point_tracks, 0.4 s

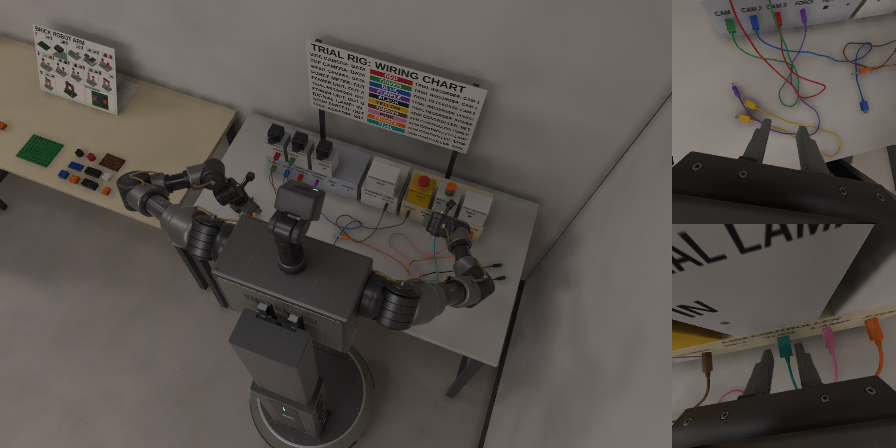R 387 1 2032, 18 0 98, 93 31 -18, 30. L -292 -60 1931, 28 22 94, 69 63 -35, 36. Base. Camera 1874, -1 -48 -88
0: (437.4, 223.3, 1.914)
1: (431.0, 221.3, 2.037)
2: (443.7, 225.4, 2.028)
10: (238.7, 197.7, 1.819)
11: (258.6, 211.2, 1.921)
12: (248.8, 201.6, 1.941)
base: (0.000, 0.000, 0.000)

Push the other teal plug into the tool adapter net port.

0: (436.2, 229.6, 1.863)
1: (425.3, 227.7, 1.984)
2: (438.9, 229.0, 1.981)
10: (238.7, 197.9, 1.818)
11: (258.6, 211.3, 1.921)
12: (248.7, 201.7, 1.940)
